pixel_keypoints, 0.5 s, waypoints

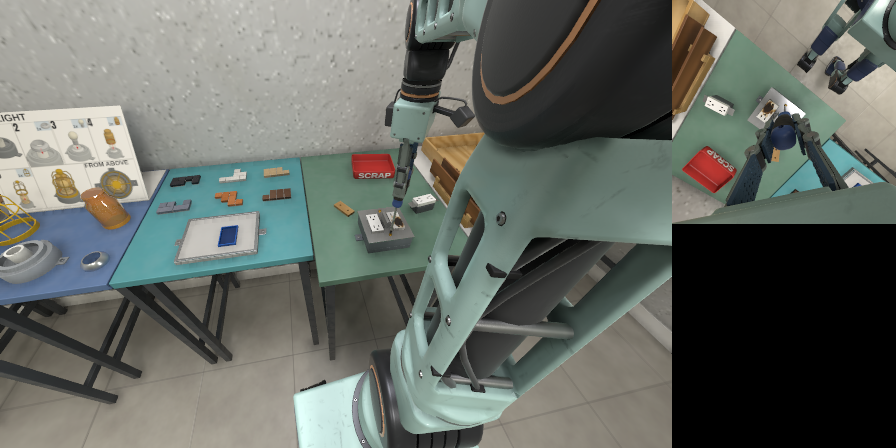R 149 -91 545, 4 70 71, -45 65 -62, 31. Base. Camera 549, 0 -70 -71

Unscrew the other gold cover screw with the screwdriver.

R574365512569434501560448516
